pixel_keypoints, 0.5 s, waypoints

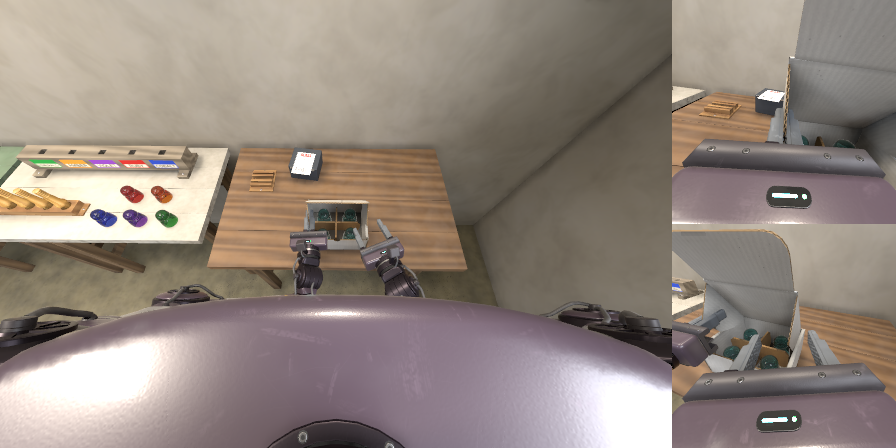R 97 13 680, -31 -72 62, 93 -35 6, 67. L -86 -32 733, -4 -89 46, 100 -5 -1, 2. Base. Head 0 62. Camera 770, 0 -47 -88

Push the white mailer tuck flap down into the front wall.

R567518388524500407546470421 L472536501475485505472485504 B501500500
